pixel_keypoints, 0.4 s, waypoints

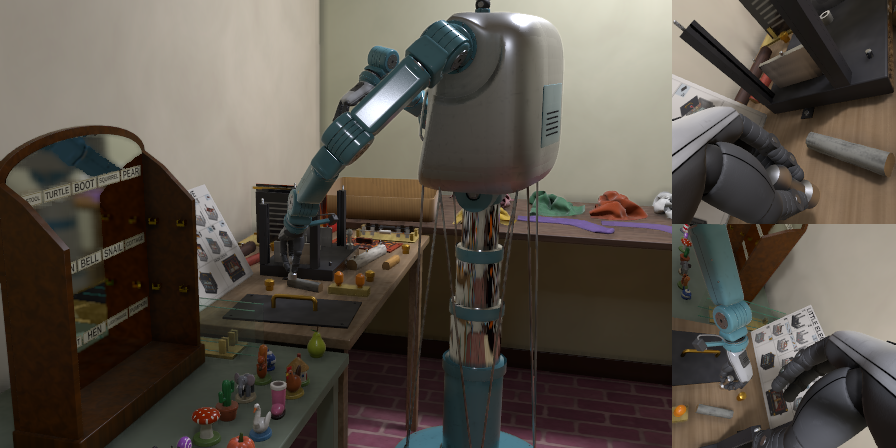R 49 -255 2108, 0 98 21, -86 10 -50, 40, tips 15 20 125, 23 74 126, 6 74 125. L -118 116 2062, 0 98 22, 47 20 -86, 6, tips 15 -34 124, 24 -55 125, 7 -55 125. Base. Camera 644, 0 -98 -22

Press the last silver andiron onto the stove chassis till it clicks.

R517295500527360501507362499t500500500i500500500m500500500 L481481514483545516480544512t501490497i499504499m499504498 B500500500
